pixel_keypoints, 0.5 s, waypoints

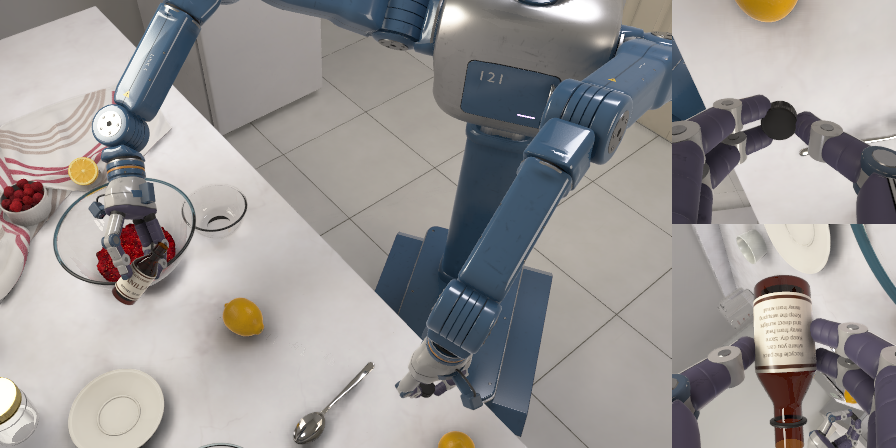R -312 73 1010, 17 97 -18, 41 10 91, 33, tips 0 -25 145, 12 24 146, -12 26 146. L 136 247 976, -9 57 81, -90 31 -31, 13, tips 0 14 145, 12 -17 146, -12 -15 146. Camera 1887, 0 -65 -76

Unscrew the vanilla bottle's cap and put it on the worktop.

R255421558251518558266525545t500525490i500480493m500478492 L599715544582767540594760534t500477489i500522490m500517493
